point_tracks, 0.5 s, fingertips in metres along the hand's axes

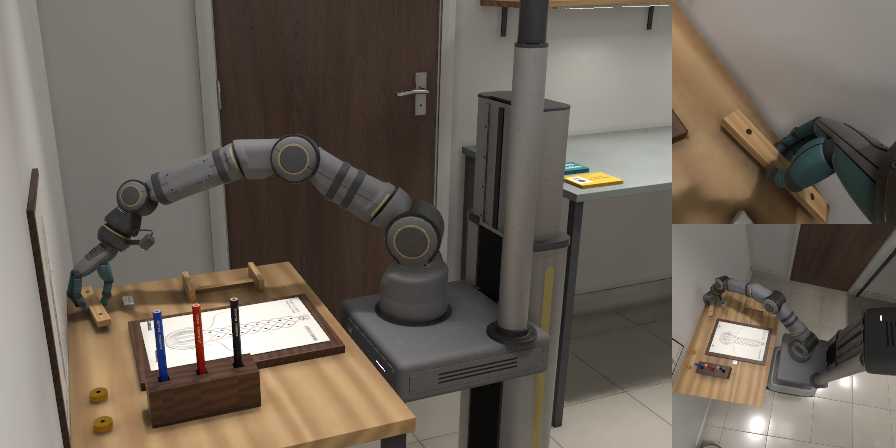R -460 150 1399, 2 95 32, -87 17 -46, 20, tips 13 23 104, 18 56 105, 3 57 105. Base. Camera 613, -1 -95 -32
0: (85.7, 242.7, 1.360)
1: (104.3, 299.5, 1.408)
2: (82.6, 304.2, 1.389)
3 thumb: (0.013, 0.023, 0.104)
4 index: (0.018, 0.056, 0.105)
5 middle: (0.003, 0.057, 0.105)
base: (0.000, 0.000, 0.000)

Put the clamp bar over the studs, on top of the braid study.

0: (109.8, 232.7, 1.271)
1: (124.4, 294.8, 1.314)
2: (109.8, 297.5, 1.304)
3 thumb: (0.013, 0.030, 0.102)
4 index: (0.018, 0.052, 0.104)
5 middle: (0.003, 0.054, 0.105)
